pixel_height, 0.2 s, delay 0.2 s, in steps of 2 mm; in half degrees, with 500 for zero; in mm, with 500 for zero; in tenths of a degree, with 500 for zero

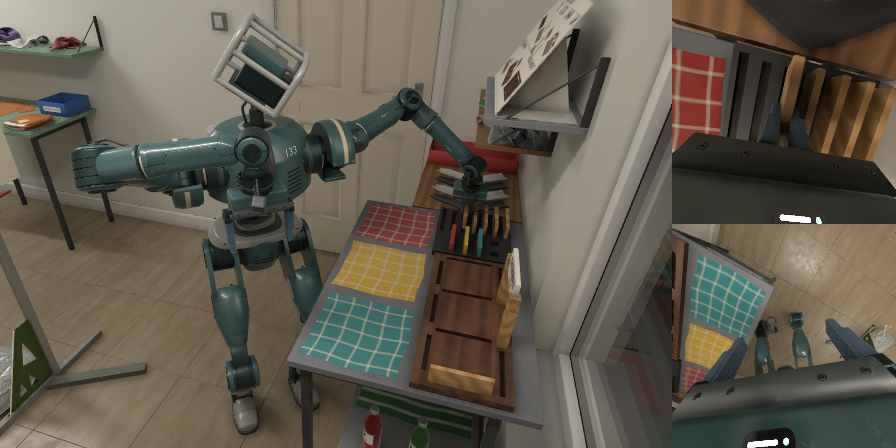R -147 528 790, 0 100 0, -91 0 -41, 110. L 482 800 1414, 10 94 32, 96 -1 -28, 11. Base. Camera 1629, 1 52 85, 100 -2 0

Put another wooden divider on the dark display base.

L466202431500500500489 B500500500
